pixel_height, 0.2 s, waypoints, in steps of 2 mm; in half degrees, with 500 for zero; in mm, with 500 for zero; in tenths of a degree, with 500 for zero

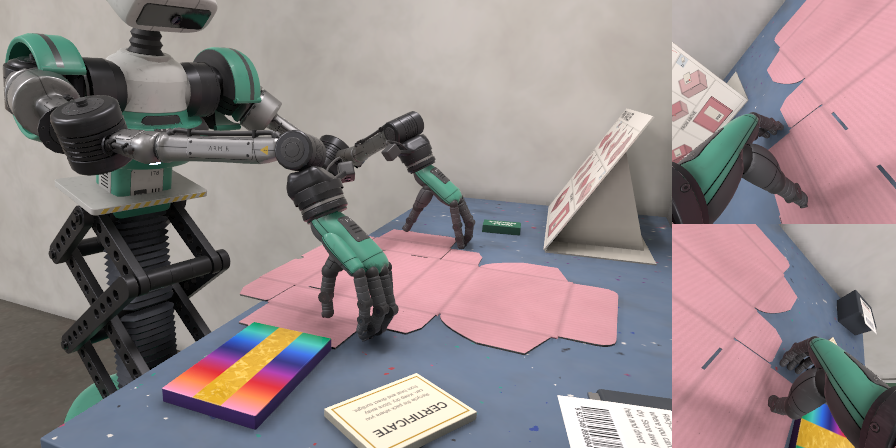R 22 289 633, -17 99 0, 87 15 -48, 49, tips 15 15 124, 21 77 125, 4 80 125, -12 80 122, -27 82 109. L 202 287 1026, -9 99 15, -88 -15 46, 96, tips 15 12 123, 21 -106 124, 4 -106 125, -12 -107 122, -28 -104 102. Base. Camera 1089, 0 25 97, 100 -1 0

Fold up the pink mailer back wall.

R348321396501500502502t500500500i501504501m500500500r500500500 L433236398501500502500m500500501 B500500500
